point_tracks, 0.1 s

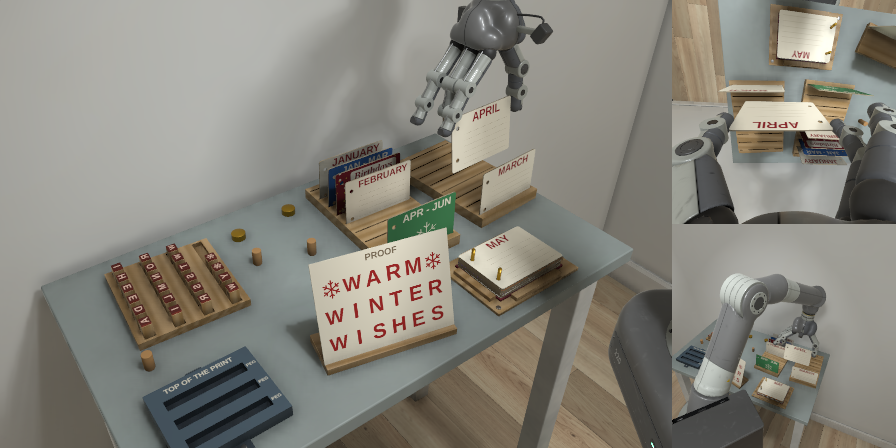R 236 -185 1047, 1 87 50, -81 30 -51, 133, tips 0 -81 176, 30 112 167, 0 75 178, -30 112 167. Base. Camera 692, -2 -80 -60
0: (489.3, 33.0, 0.988)
1: (512.7, 98.6, 1.086)
2: (447.2, 118.6, 1.009)
3: (0.000, -0.081, 0.176)
4: (0.030, 0.112, 0.167)
5: (0.000, 0.075, 0.178)
6: (-0.030, 0.112, 0.167)
base: (0.000, 0.000, 0.000)

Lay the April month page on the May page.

0: (499.8, 50.7, 0.954)
1: (523.5, 118.6, 1.044)
2: (462.3, 138.7, 0.976)
3: (0.000, -0.079, 0.177)
5: (0.000, 0.070, 0.179)
